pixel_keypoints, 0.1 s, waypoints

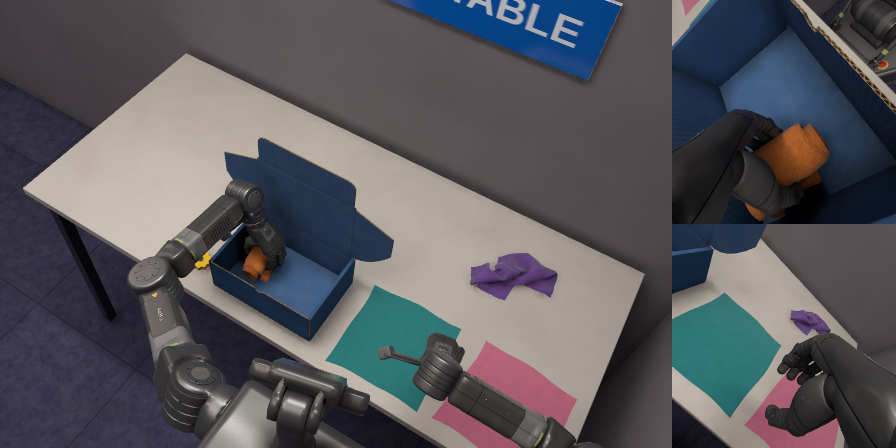R 196 301 1396, -4 59 80, 36 -74 57, 40, tips 15 19 124, 21 74 125, 4 74 125, -12 75 122, -28 77 109. L -202 88 1732, -31 43 85, -81 -59 0, 45, tips 15 -17 124, 21 -77 125, 4 -77 125, -13 -77 122, -28 -80 110. Base. Camera 2297, 4 -59 -81

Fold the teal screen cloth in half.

R601673500588730500595693500t500500500i500500500m500500500r500500500l500500500 L433521499411537499433561500t500504500i500496500m500496500r500496500l500497500 B500499500
